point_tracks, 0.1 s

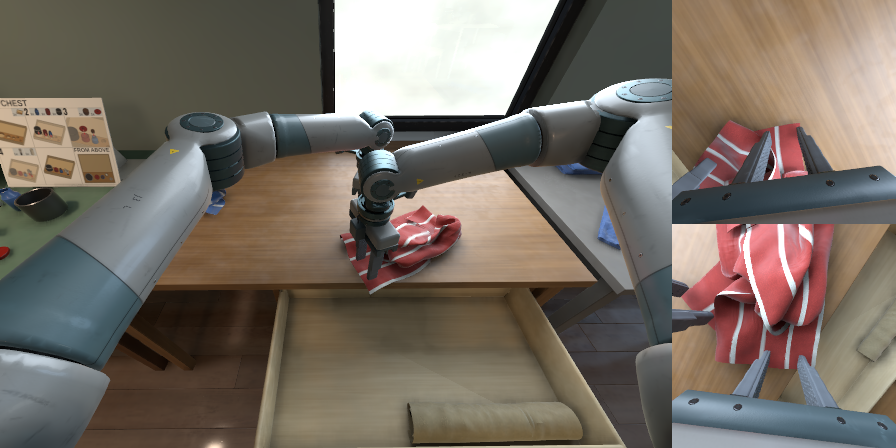R 74 100 616, 0 70 71, 38 66 -65, 50. L 82 -26 741, -1 70 71, 35 -66 66, 47. Base. Head 0 45. Camera 1333, 0 -70 -71
0: (370.4, 230.4, 0.531)
1: (359.0, 253.1, 0.639)
2: (372.1, 275.1, 0.593)
10: (366.6, 180.7, 0.655)
11: (365.8, 207.2, 0.763)
12: (359.5, 221.8, 0.718)
base: (0.000, 0.000, 0.000)
head: (0.001, 0.787)

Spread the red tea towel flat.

0: (369.7, 234.2, 0.541)
1: (358.5, 255.9, 0.649)
2: (371.3, 277.8, 0.603)
10: (366.0, 185.0, 0.664)
11: (365.3, 210.6, 0.772)
12: (359.1, 225.2, 0.727)
head: (0.001, 0.784)
